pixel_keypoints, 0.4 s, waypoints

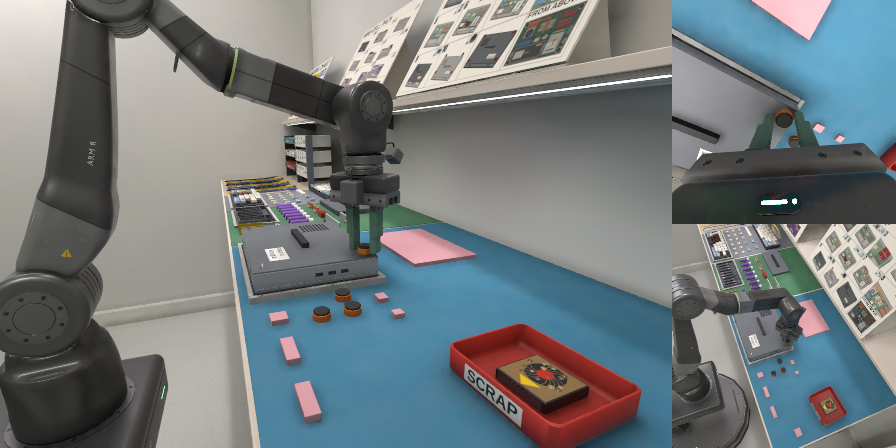R 49 34 635, 3 97 25, 79 13 -61, 31. Base. Camera 256, -3 -97 -24

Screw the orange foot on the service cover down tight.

R527424502511532464543526540 B500500500
